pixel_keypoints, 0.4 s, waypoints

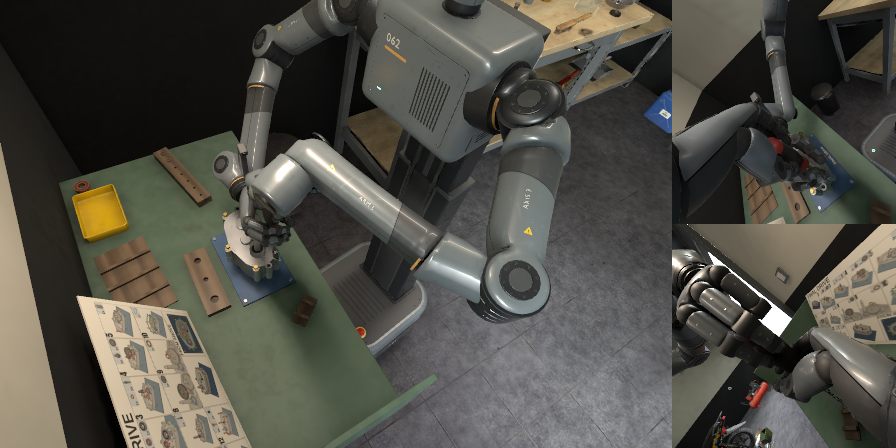R -107 5 861, 93 35 -14, -37 75 -55, 4, tips 17 37 123, 24 58 124, 6 57 125, -14 57 121. L -130 -32 823, -11 57 82, 39 78 -49, 27, tips 17 -24 124, 25 -67 125, 6 -68 125, -13 -40 65. Base. Camera 1807, 10 -57 -82

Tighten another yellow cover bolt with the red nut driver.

R400473500452497498448507502t500500500i500500500m500500500r500500500 L434416501448484507425465494t500504500i500494500m500495500r500500501 B500500500
